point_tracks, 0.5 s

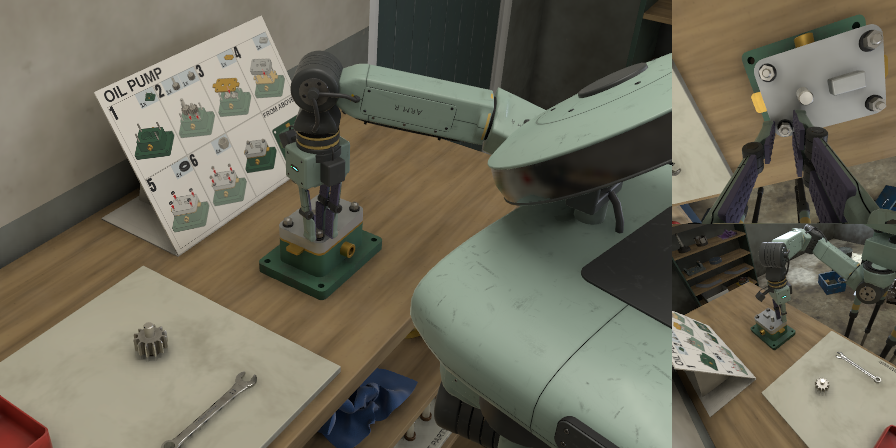R -28 3 1284, -1 82 57, 79 -34 51, 19. Base. Camera 848, 1 -82 -57
0: (316.9, 158.5, 1.215)
1: (307.1, 229.3, 1.274)
2: (327.1, 220.7, 1.294)
base: (0.000, 0.000, 0.000)

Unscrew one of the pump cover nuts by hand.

0: (316.5, 158.2, 1.216)
1: (306.1, 221.4, 1.291)
2: (328.3, 228.0, 1.277)
